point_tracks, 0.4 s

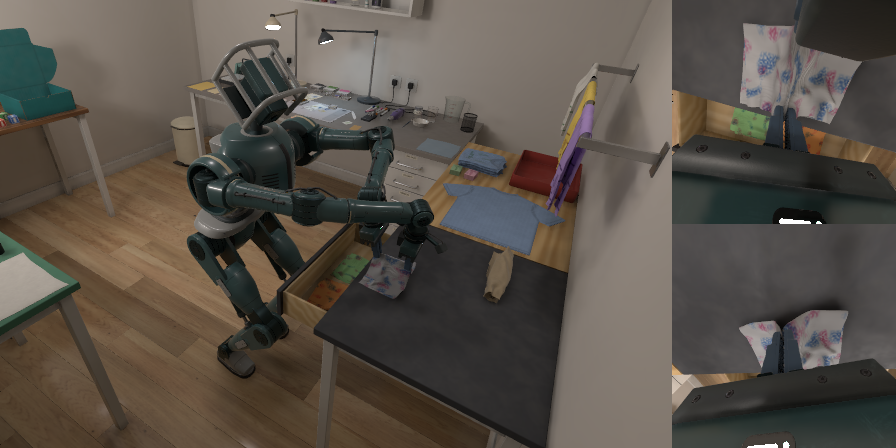R 222 125 1191, -3 74 67, -48 58 -66, 4. L 131 90 1230, 16 79 59, -48 58 -65, 4. Base. Camera 1592, 6 -82 -57
0: (413.9, 235.7, 1.110)
1: (408.9, 261.3, 1.199)
2: (406.2, 266.4, 1.183)
10: (372.7, 221.4, 1.160)
11: (374.9, 254.1, 1.222)
12: (378.1, 249.2, 1.238)
base: (0.000, 0.000, 0.000)

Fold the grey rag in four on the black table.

0: (416.6, 224.6, 1.092)
1: (412.6, 249.1, 1.186)
2: (410.3, 253.7, 1.174)
10: (374.7, 211.1, 1.141)
11: (378.4, 242.7, 1.211)
12: (381.8, 237.1, 1.226)
